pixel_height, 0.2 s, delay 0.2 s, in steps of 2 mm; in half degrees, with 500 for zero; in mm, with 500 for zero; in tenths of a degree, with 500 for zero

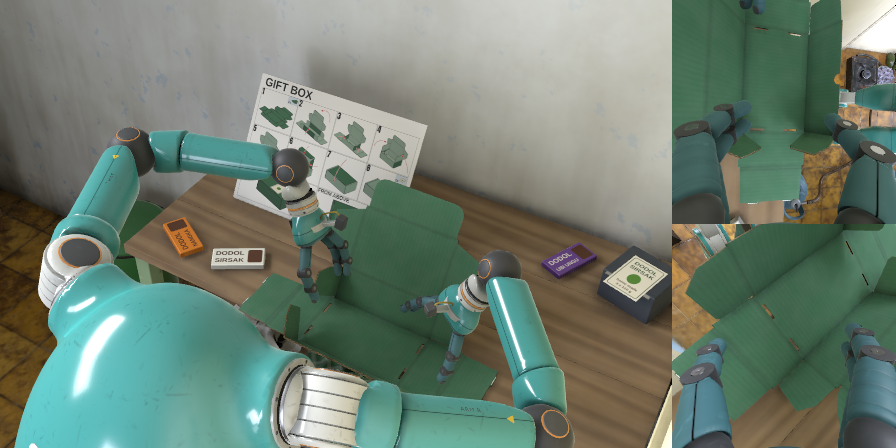R 167 1196 1067, -45 88 13, -36 -31 88, 126, tips 0 -75 146, 12 74 147, -12 73 147. L -14 1144 1175, 31 89 -34, -52 -14 -84, 83, tips 0 55 146, 12 -44 147, -12 -46 147. Base. Camera 2032, 0 65 76, 100 0 0

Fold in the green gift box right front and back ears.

R438355409491531536500t500500500m500500500 L341286442498500509469t500485500i500519500m500518500 B500500500
